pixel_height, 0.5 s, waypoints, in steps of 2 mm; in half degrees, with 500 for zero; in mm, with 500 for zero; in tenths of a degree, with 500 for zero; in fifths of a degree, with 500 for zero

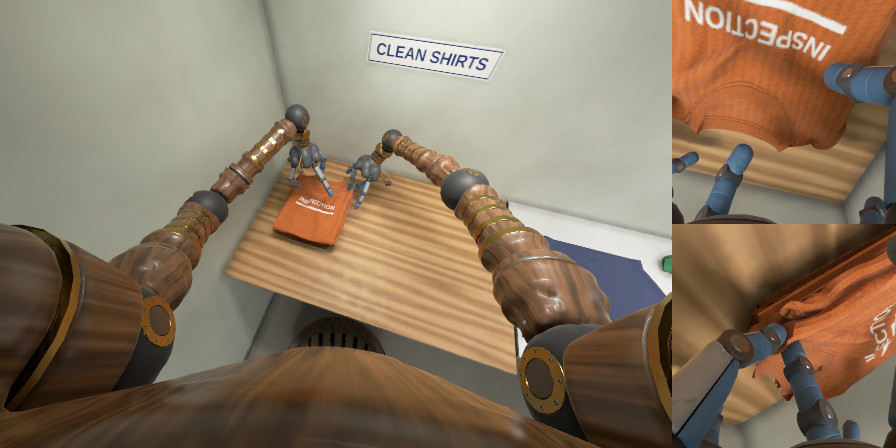R 78 844 680, -52 84 -16, -85 -53 -6, 0, tips 0 -11 182, 115 0 177, 0 9 183, -115 0 177. L -117 760 664, 5 100 -7, -74 -1 -67, 100, tips 0 60 179, 146 0 157, 0 -60 179, -146 0 157. Base. Head 5 60. Camera 1734, 0 87 49, 100 0 0

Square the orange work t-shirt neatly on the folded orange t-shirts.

R351187443500500498499t500517491i501500499m500476487r499500499 L309177487500500500501t500500500i500500500m500500500r500500500 B500500500
